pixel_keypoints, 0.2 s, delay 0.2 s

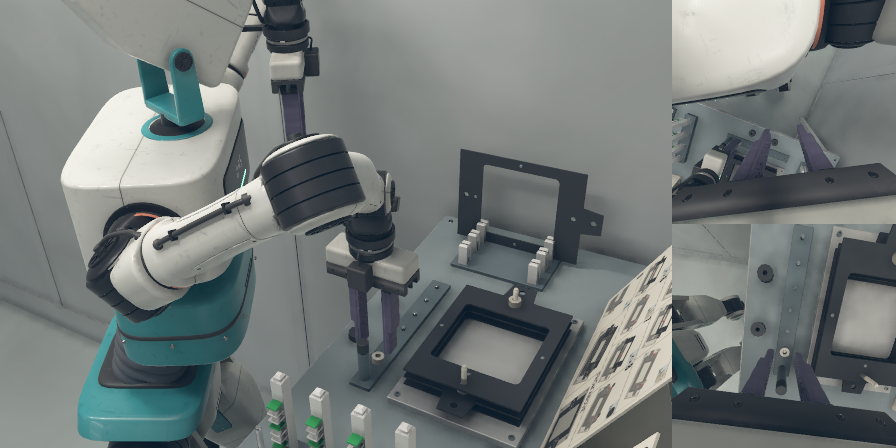R 61 175 1187, 7 84 53, 85 23 -48, 38. L -61 -126 1250, 6 84 54, 2 -54 84, 48. Base. Camera 828, -6 -84 -53

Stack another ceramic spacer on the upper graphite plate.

R535580503523665503555683503 L454278500 B500500500
